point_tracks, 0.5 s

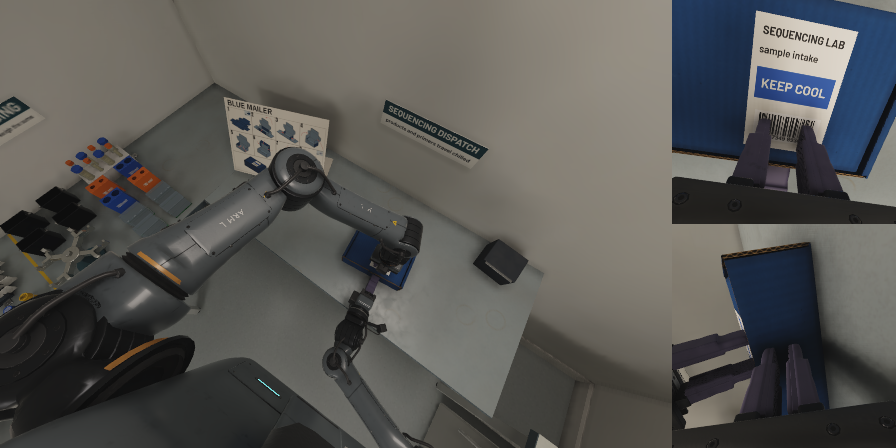R 135 201 798, 47 -62 63, -17 64 75, 12. L 160 145 785, 1 37 93, 87 46 -19, 28. Base. Camera 1665, 0 -39 -92
0: (359.4, 308.6, 0.722)
1: (374.2, 277.5, 0.786)
2: (371.5, 281.5, 0.810)
10: (387.9, 256.3, 0.673)
11: (386.9, 267.8, 0.780)
12: (374.5, 261.0, 0.789)
base: (0.000, 0.000, 0.000)

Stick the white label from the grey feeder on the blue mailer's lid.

0: (377.5, 332.6, 0.650)
1: (394.4, 293.7, 0.698)
2: (386.6, 302.3, 0.752)
10: (365.9, 234.6, 0.621)
11: (373.2, 253.5, 0.724)
12: (349.3, 240.5, 0.740)
